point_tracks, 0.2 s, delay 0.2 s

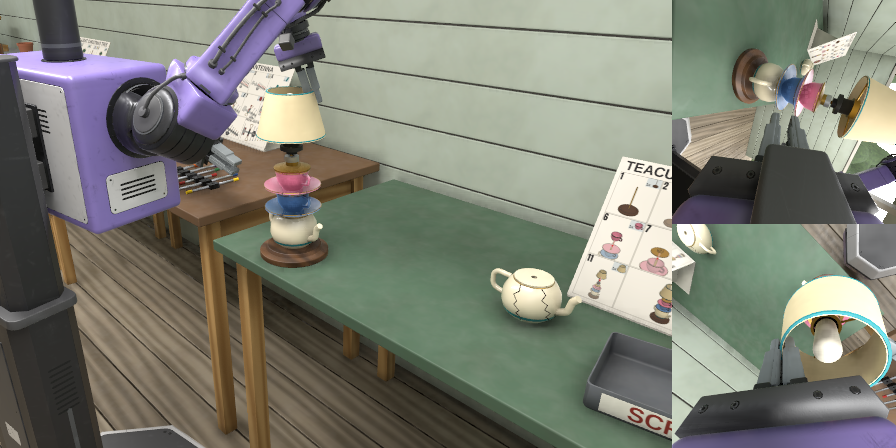R -46 -267 1201, 29 87 40, -95 30 5, 7. L -244 -139 1351, 78 56 -29, 34 -76 -55, 14. Base. Camera 594, 0 -92 -40
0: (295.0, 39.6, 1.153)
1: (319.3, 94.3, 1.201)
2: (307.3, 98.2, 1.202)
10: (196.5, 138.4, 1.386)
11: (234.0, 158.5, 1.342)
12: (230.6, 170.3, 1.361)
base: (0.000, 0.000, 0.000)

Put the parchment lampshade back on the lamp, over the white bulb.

0: (295.2, 45.3, 1.158)
1: (317.9, 100.1, 1.206)
2: (308.9, 103.0, 1.207)
10: (196.4, 138.4, 1.386)
11: (234.0, 158.5, 1.342)
12: (230.5, 170.3, 1.361)
